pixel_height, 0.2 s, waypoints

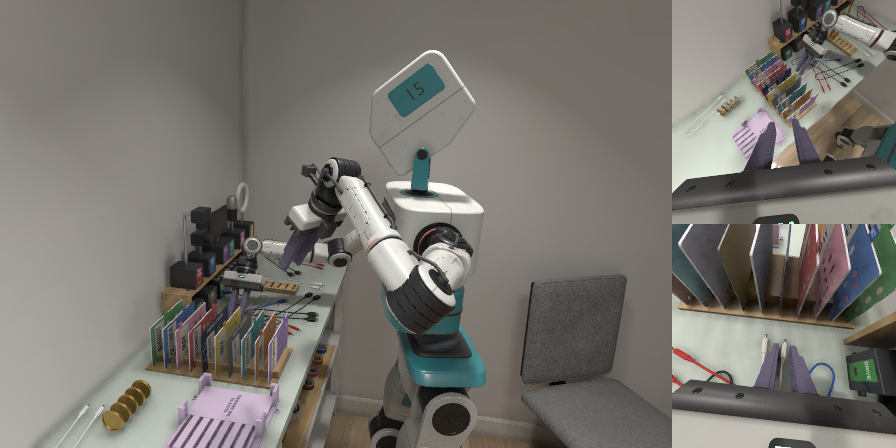R -285 751 1326, -12 82 -56, -98 -1 21, 19. L -80 388 982, -39 85 36, 68 0 73, 30. Base. Camera 767, 2 29 96, 100 -5 0

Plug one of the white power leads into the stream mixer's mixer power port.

R233324017500500500481 L290260379 B500500500
